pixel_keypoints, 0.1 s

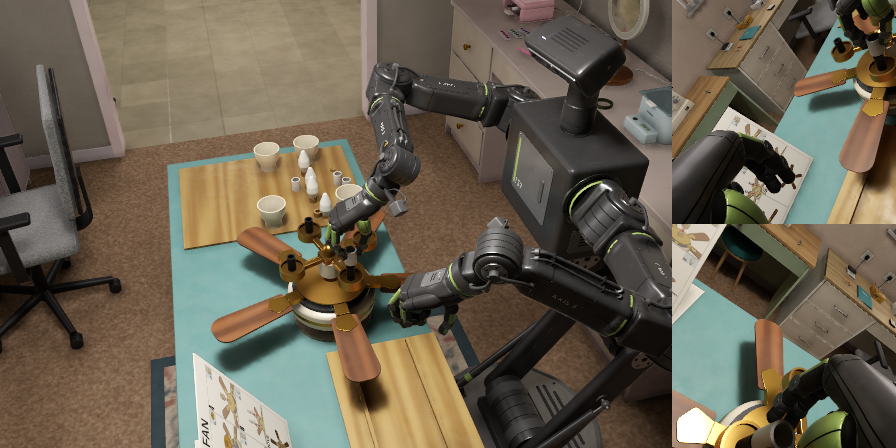R 30 57 1434, 4 78 63, -99 9 -6, 19, tips 15 28 124, 24 61 126, 7 63 126, -10 43 56, -22 42 51. L 149 166 1142, 3 77 63, 92 22 -32, 49, tips 15 -15 124, 24 -78 125, 6 -79 126, -9 -40 66, -22 -39 60. Base. Camera 1220, -4 -78 -63

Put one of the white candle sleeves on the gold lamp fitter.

R513471500519538500508540500t501514496i499493498m500493497r500500500l501499500 L591569499609655499567637500t500501500i500500500m500499500r500500500l500500499 B500500500
